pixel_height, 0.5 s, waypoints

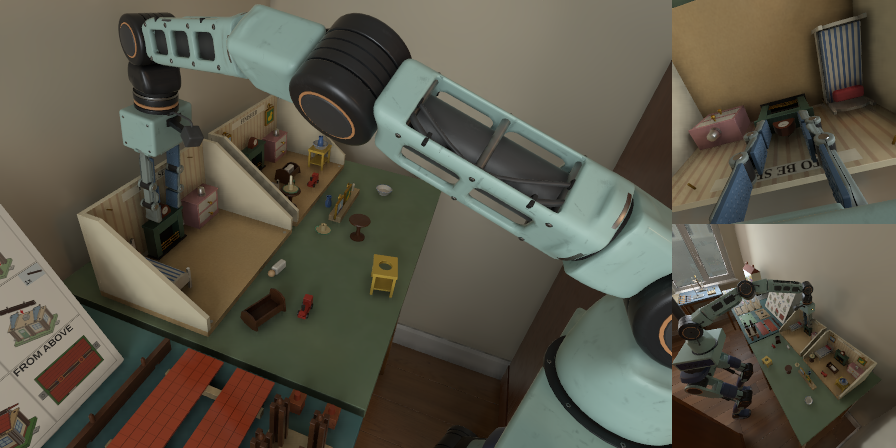R -264 444 646, -9 100 3, -35 0 -94, 40. Base. Camera 557, 6 58 81, 100 -10 0

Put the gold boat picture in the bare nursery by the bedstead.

R196175157500499500491 B500500500
